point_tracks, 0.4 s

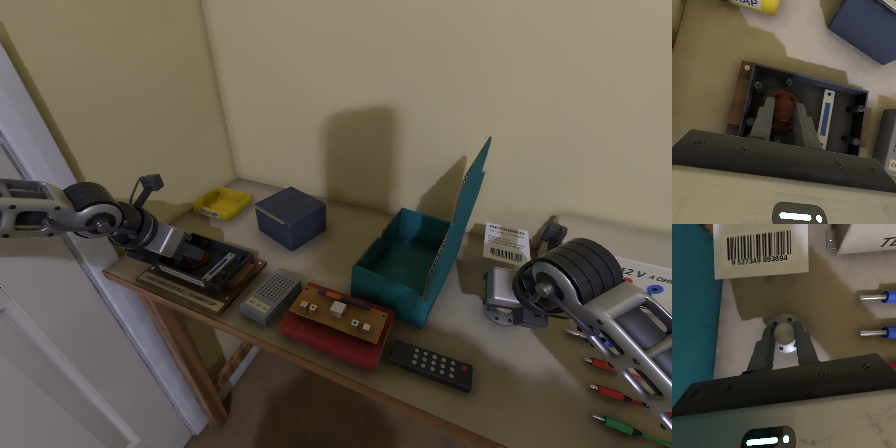R 285 136 527, 13 40 91, 97 14 -20, 26. L -288 55 618, 23 35 91, 91 24 -33, 26. Base. Head 26 36. Camera 445, 0 -81 -59
0: (536.1, 288.8, 0.418)
1: (489.2, 301.0, 0.532)
2: (518.4, 306.2, 0.523)
10: (141.2, 230.4, 0.509)
11: (198.2, 253.7, 0.610)
12: (180.6, 247.5, 0.625)
base: (0.000, 0.000, 0.000)
head: (0.455, 0.629)

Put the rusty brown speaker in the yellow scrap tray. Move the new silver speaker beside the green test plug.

0: (545.2, 289.5, 0.398)
1: (502.9, 303.5, 0.509)
2: (516.2, 305.9, 0.505)
10: (136.1, 212.9, 0.494)
11: (190.0, 237.9, 0.600)
12: (182.1, 235.4, 0.606)
